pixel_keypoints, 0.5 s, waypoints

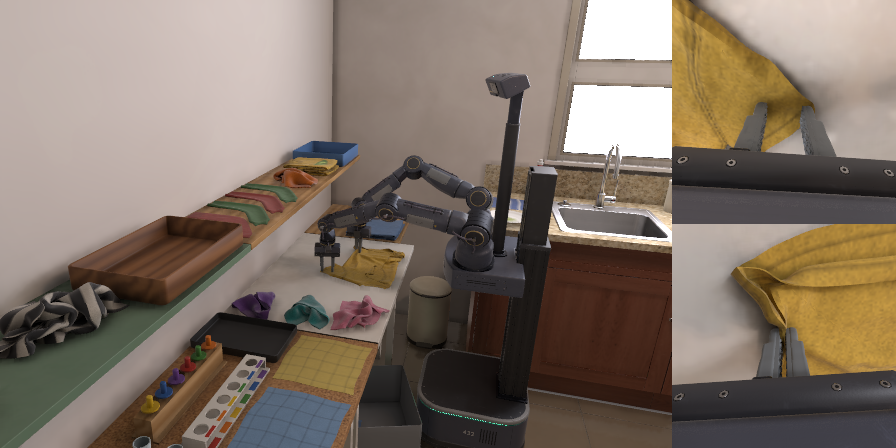R 108 125 2386, -2 94 33, 96 11 -26, 4. L -39 200 2203, -1 91 42, -100 -3 3, 34. Base. Camera 1670, 1 -94 -33

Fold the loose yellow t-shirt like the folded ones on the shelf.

R522502500518537501525538499 L491531501486566500495566501 B500500500
